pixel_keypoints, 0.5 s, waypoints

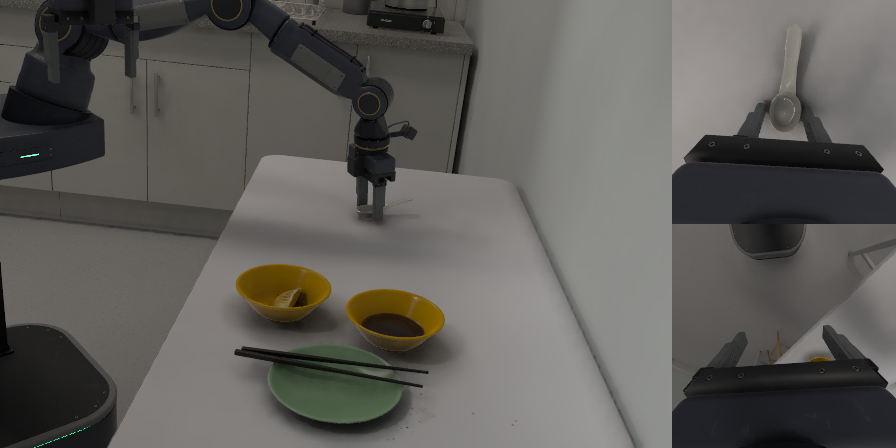R -366 -230 1135, -9 92 39, 75 -19 63, 110. L 67 -33 1496, -1 90 43, 44 39 -81, 54. Camera 1308, 9 -92 -38

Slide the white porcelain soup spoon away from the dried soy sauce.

R256151500216276500298268500 L534390499540484502525465497
